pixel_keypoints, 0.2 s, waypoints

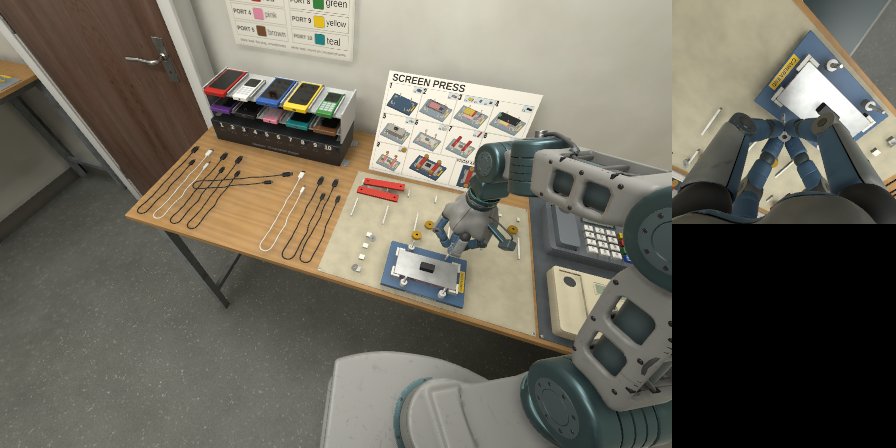R 287 49 718, -1 60 80, -92 -32 23, 10, tips 0 -14 157, 15 0 157, 0 15 157, -14 0 157. Base. Camera 690, 0 -60 -80

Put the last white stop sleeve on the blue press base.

R635484504620532505612528502t500506497i488500494m500489494r512500494 B500500500
